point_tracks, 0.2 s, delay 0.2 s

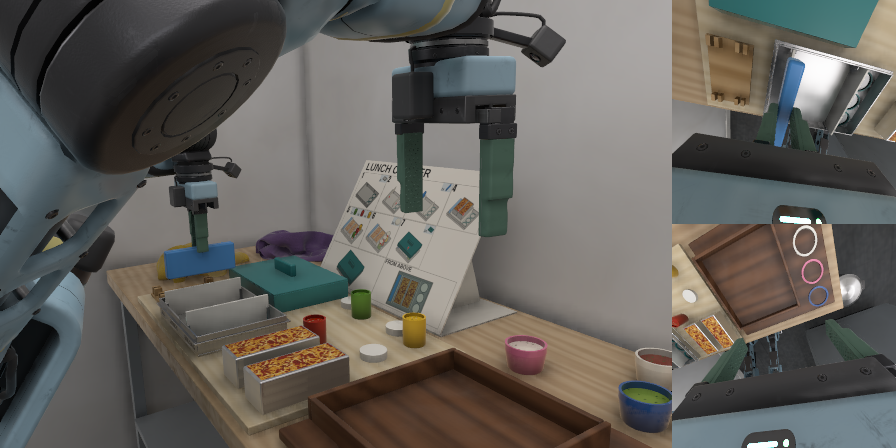R 96 -13 472, 3 98 20, 39 17 -91, 110. L -256 38 1032, 3 98 20, 52 15 -84, 19. Base. Camera 380, -3 -98 -20
0: (447.5, 62.7, 0.447)
1: (408.0, 197.7, 0.530)
2: (496.0, 220.3, 0.413)
10: (193.8, 179.9, 1.009)
11: (202.3, 245.3, 1.016)
12: (195.8, 241.5, 1.049)
base: (0.000, 0.000, 0.000)

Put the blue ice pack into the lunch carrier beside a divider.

0: (447.8, 62.8, 0.447)
1: (408.3, 197.9, 0.530)
2: (496.4, 220.4, 0.413)
10: (193.0, 195.9, 1.028)
11: (200.9, 259.7, 1.038)
12: (195.2, 256.0, 1.067)
